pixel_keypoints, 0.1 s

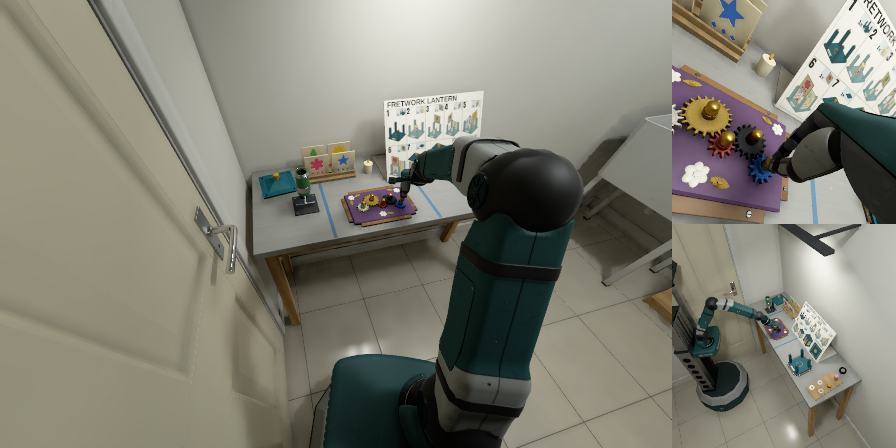R 236 -100 832, 0 66 75, 10 -75 65, 0, tips 15 40 125, 17 52 125, 6 44 74. Base. Head 8 49. Camera 622, 0 -66 -75

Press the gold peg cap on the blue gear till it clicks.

R572417509t500505498i501493498m500500498 B500500500
